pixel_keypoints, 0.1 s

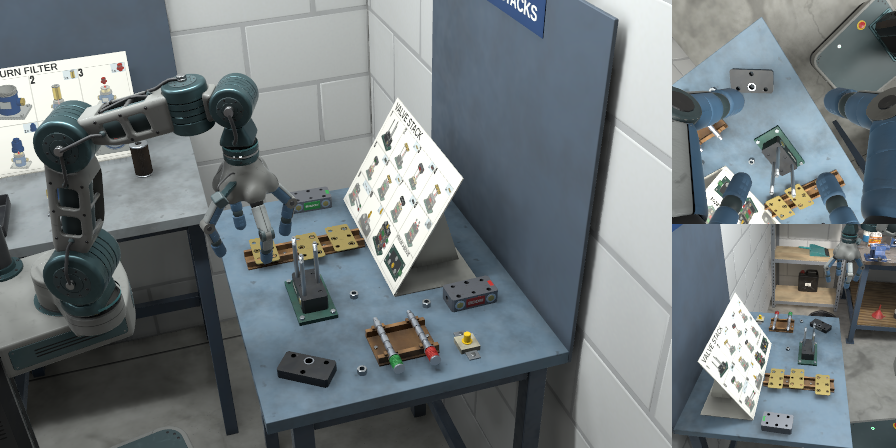R -146 24 1412, 6 84 54, -46 -46 76, 100, tips 0 -59 157, 60 0 158, 0 60 158, -60 0 158. Base. Camera 1080, -5 -84 -54

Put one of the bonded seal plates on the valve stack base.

R409430500429541504406498497t500509499i490500499m500490499r510500499 B521500492
